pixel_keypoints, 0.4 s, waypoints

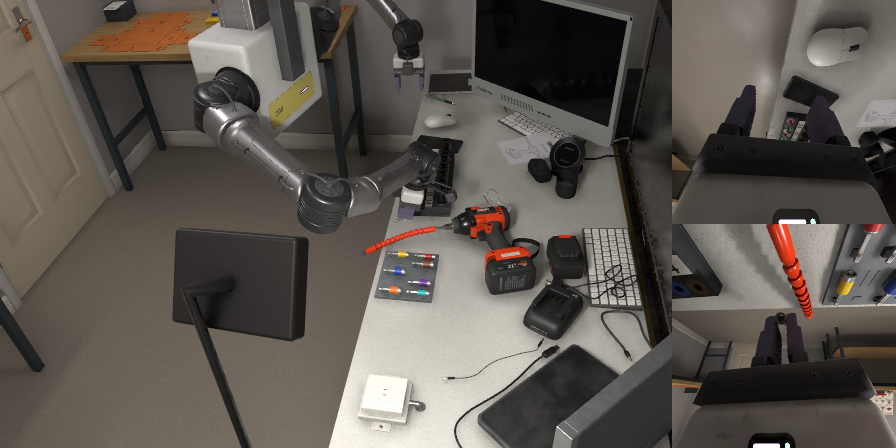R 183 -32 1612, -13 71 69, -11 69 -72, 11. L 242 -453 2002, 12 77 62, 97 3 -22, 64. Base. Camera 1091, -12 -77 -62

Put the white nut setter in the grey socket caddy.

R564390562572436554573443559 L571240500 B500500500
